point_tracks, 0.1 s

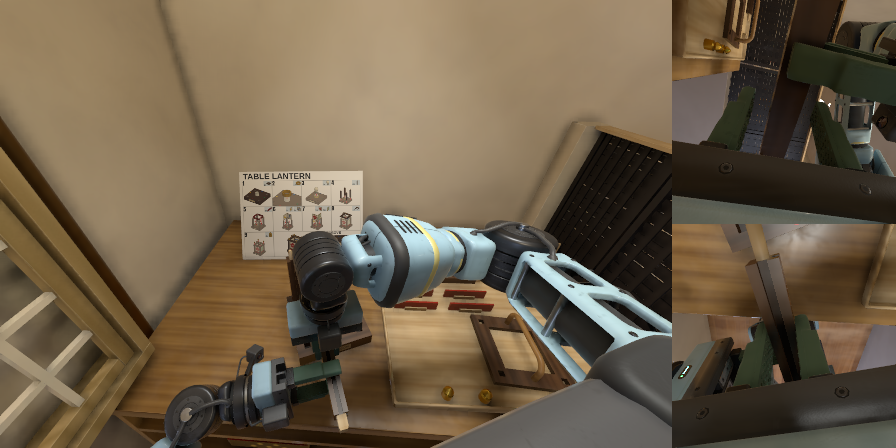R -17 225 450, 1 82 57, 97 -14 19, 21. L -4 255 416, 97 -13 19, 0 -82 -57, 52. Base. Camera 1454, 0 -82 -57
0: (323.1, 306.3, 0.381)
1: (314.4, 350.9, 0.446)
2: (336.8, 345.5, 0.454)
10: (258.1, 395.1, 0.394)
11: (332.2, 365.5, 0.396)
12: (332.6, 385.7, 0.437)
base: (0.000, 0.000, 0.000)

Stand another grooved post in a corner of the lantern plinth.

0: (321.2, 306.3, 0.381)
1: (317.9, 349.5, 0.448)
2: (329.0, 346.9, 0.452)
10: (258.3, 395.2, 0.394)
11: (332.4, 365.6, 0.395)
12: (332.8, 385.7, 0.437)
